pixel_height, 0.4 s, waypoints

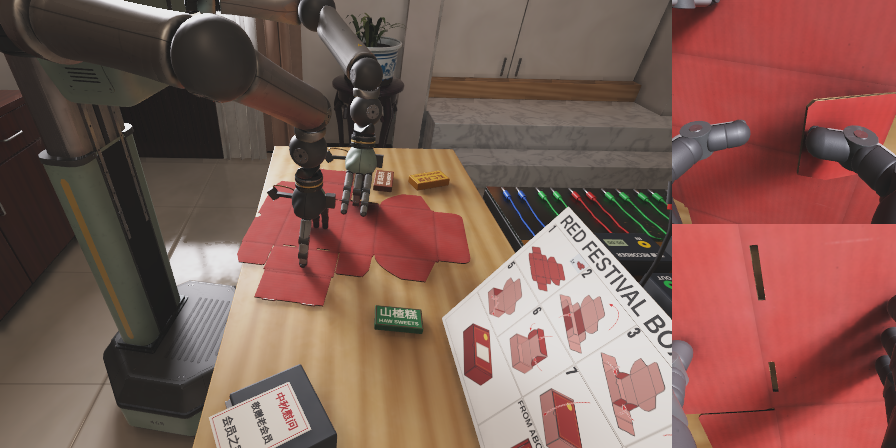R -46 569 727, 0 100 0, 16 0 99, 126, tips 0 -73 145, 23 73 146, 0 73 146, -23 73 146. L 69 544 854, -5 97 -26, 15 26 95, 33, tips 0 23 126, 23 -103 129, 0 -28 130, -23 -103 129. Base. Camera 586, 1 58 81, 100 -3 0

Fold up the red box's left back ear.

R309245000500500501487t500509503i500499501m500499500r500497501 L356189065505500499507t500508503i500500500m500499501r500500500 B500500500
